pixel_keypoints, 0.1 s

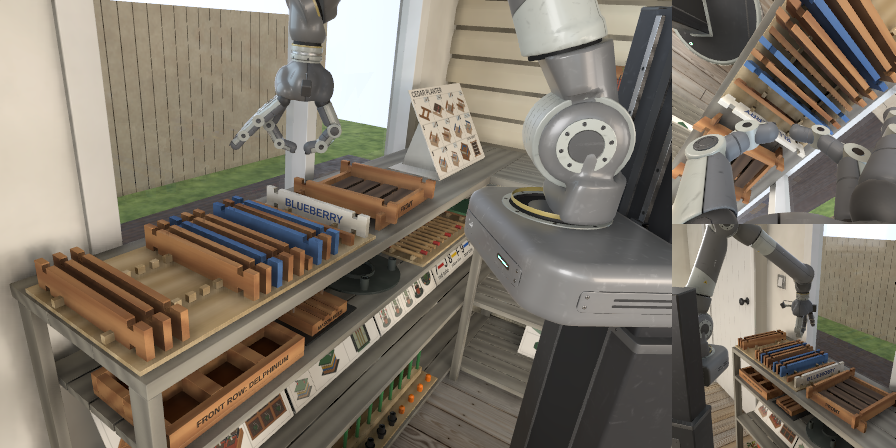R -73 -148 972, -10 92 39, -99 -7 -7, 13, tips 0 -19 158, 30 125 157, 0 17 160, -30 124 157. Base. Camera 448, 6 -92 -39

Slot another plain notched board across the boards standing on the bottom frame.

R460312483465404487446403477t500500500i500500500m500500500r500499501 B500500500
